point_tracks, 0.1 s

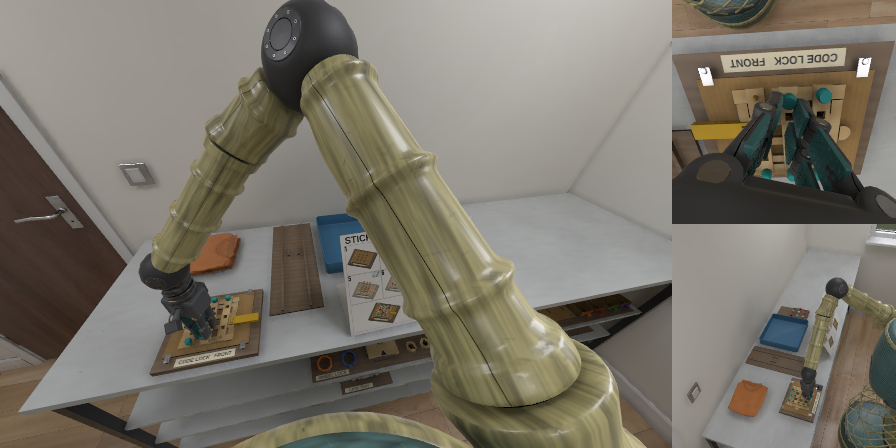R -357 279 611, 1 80 60, -99 -9 13, 15. Base. Camera 1500, 0 -80 -60
0: (186.1, 299.0, 0.539)
1: (209.7, 326.4, 0.608)
2: (198.1, 324.5, 0.613)
base: (0.000, 0.000, 0.000)

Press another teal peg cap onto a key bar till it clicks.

0: (186.2, 299.6, 0.540)
1: (207.5, 326.3, 0.611)
2: (200.8, 325.3, 0.613)
